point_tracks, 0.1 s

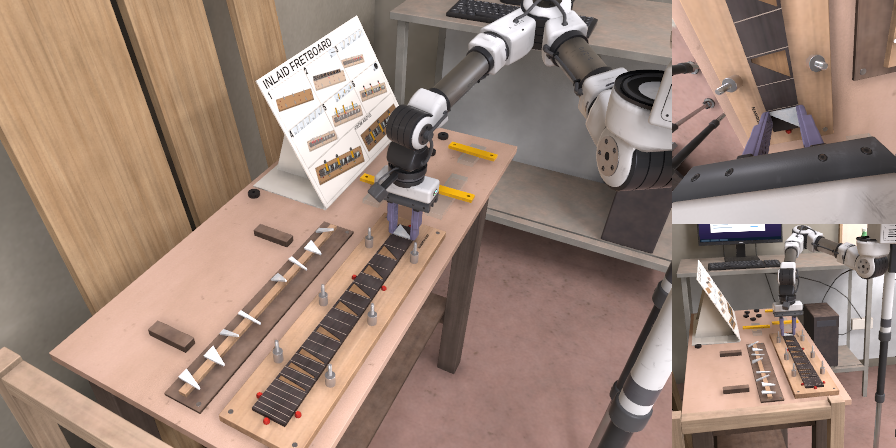R 132 10 1143, 2 79 62, -87 -29 40, 35. Base. Camera 753, -2 -79 -62
0: (405.9, 176.8, 1.068)
1: (415.8, 232.4, 1.132)
2: (390.0, 224.2, 1.154)
base: (0.000, 0.000, 0.000)

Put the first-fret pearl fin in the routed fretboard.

0: (405.9, 176.8, 1.068)
1: (418.4, 233.3, 1.129)
2: (387.5, 223.3, 1.156)
